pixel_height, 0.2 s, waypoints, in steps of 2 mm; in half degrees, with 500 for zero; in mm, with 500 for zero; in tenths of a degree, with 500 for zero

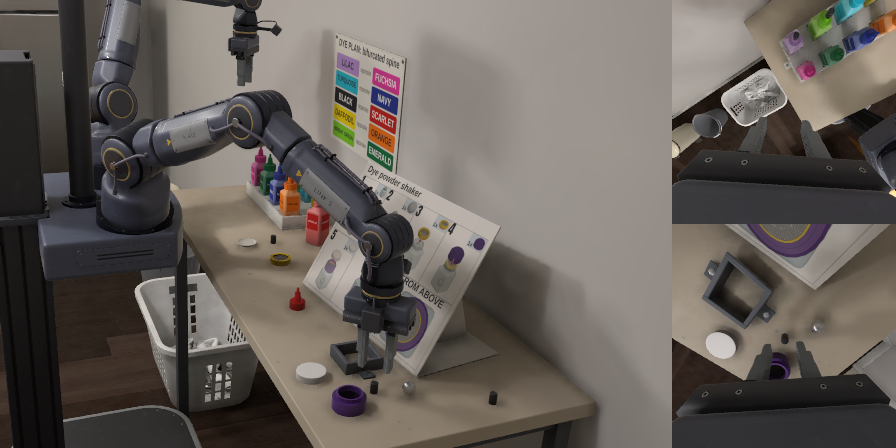R 105 682 1154, 0 100 0, 93 0 -37, 34. L -233 430 2223, 0 100 0, -21 0 -98, 49. Base. Camera 1582, 2 36 93, 100 -6 0

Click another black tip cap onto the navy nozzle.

R375369442 L244079576500500500500 B500500500
